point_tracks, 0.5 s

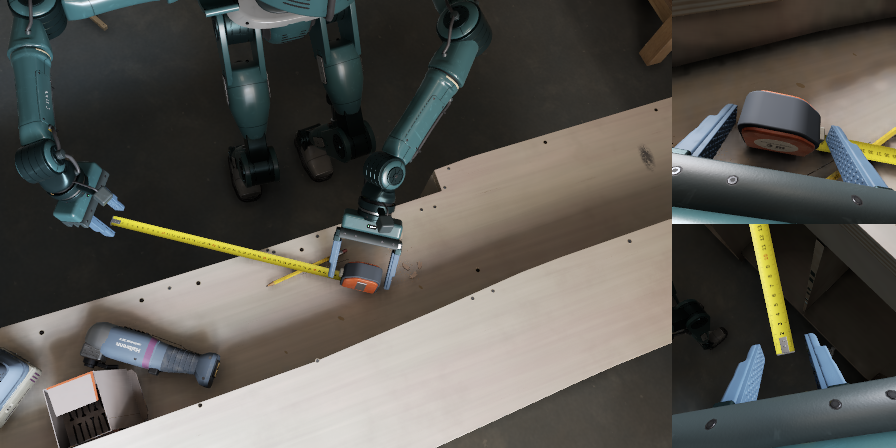R -428 -11 1292, 29 45 85, -21 89 -40, 45. L 45 99 1289, -21 94 27, -98 -22 1, 97. Camera 1241, 12 -39 -91
0: (72.3, 186.6, 1.190)
1: (116.6, 202.4, 1.305)
2: (105.1, 232.7, 1.279)
10: (372.7, 215.7, 1.257)
11: (329.0, 268.5, 1.290)
12: (388.8, 281.9, 1.288)

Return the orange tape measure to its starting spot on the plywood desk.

0: (75.2, 183.3, 1.176)
1: (123.0, 194.9, 1.294)
2: (107.2, 236.2, 1.258)
10: (375.0, 207.7, 1.253)
11: (331.3, 261.1, 1.286)
12: (391.4, 274.3, 1.284)
